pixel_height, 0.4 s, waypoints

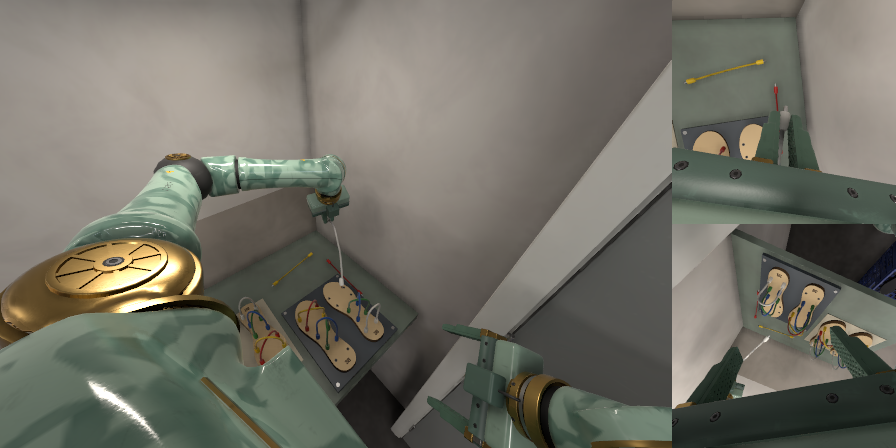R 174 401 136, -31 76 57, -37 46 -81, 100. L -25 433 562, -3 93 37, 93 -11 36, 11. Base. Head 46 39. Camera 706, 0 63 78, 100 0 0

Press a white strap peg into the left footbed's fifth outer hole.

R444364306500500501500 L333234293470441468489 B500500500
